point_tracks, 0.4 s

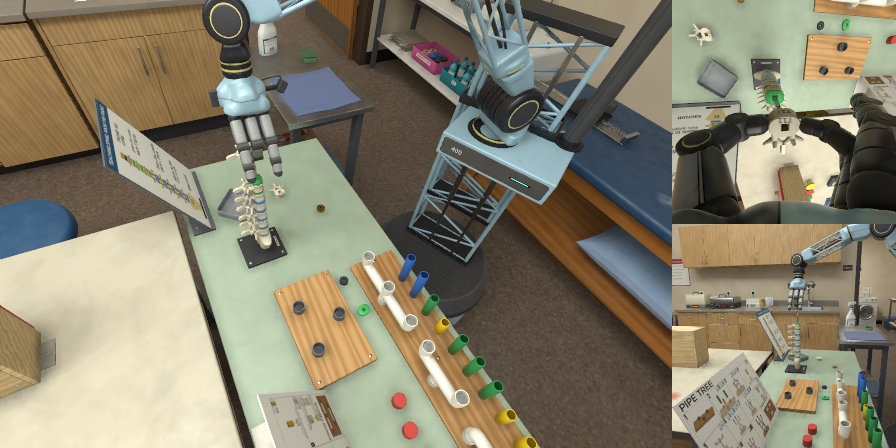R -198 -172 805, 0 75 66, 43 60 -68, 36, tips 0 -31 158, 30 95 177, 0 29 160, -30 95 176. Base. Camera 934, 8 -62 -78
0: (242.1, 100.2, 0.725)
1: (248.3, 145.1, 0.824)
2: (254.7, 155.9, 0.786)
3: (0.000, -0.031, 0.158)
4: (0.030, 0.095, 0.177)
5: (0.000, 0.029, 0.160)
6: (-0.030, 0.095, 0.176)
base: (0.000, 0.000, 0.000)

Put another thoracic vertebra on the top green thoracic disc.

0: (243.4, 110.0, 0.744)
1: (250.0, 154.2, 0.837)
2: (254.7, 162.2, 0.809)
3: (0.000, -0.027, 0.157)
5: (0.000, 0.023, 0.158)
6: (-0.030, 0.095, 0.177)
